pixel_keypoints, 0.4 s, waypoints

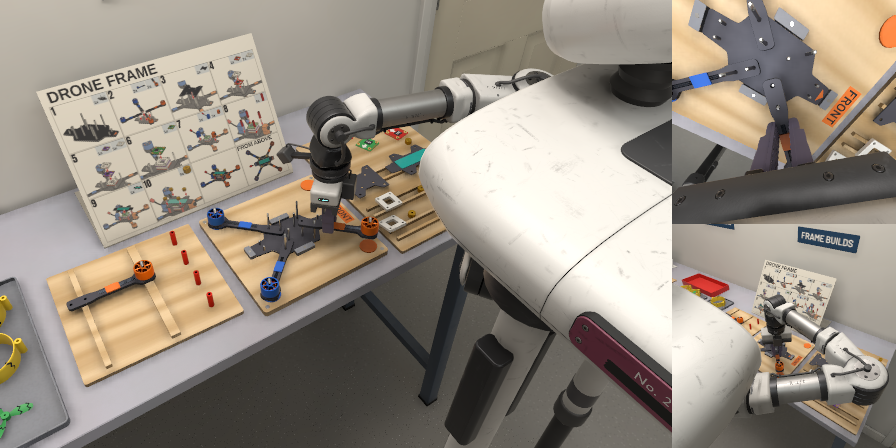R -12 -3 1056, -2 71 70, 18 -69 70, 14. Base. Camera 800, 2 -71 -70

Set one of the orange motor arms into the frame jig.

R493429508492508512493497503 B499500500
